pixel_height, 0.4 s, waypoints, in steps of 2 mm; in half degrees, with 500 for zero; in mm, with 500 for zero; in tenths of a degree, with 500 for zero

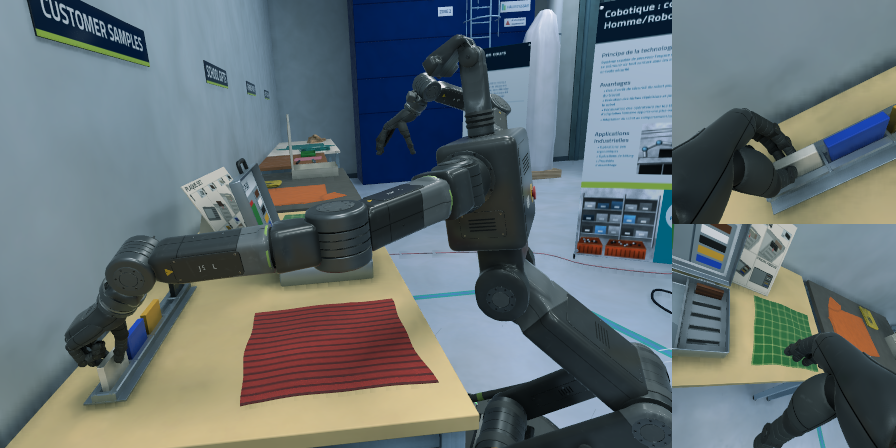R 189 151 1423, 0 100 0, -88 0 47, 96, tips 15 -12 123, 21 106 124, 4 106 125, -13 107 122, -28 104 102. L -419 387 647, -2 97 26, 100 0 7, 7, tips 15 -37 124, 24 -60 125, 7 -59 125, -10 -40 64, -21 -39 58. Base. Camera 1245, -2 26 96, 100 7 0

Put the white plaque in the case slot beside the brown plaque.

R394150547500500500500t500500500 L108345439500500500493t501485495i498507498m499507497r500500496l501499497
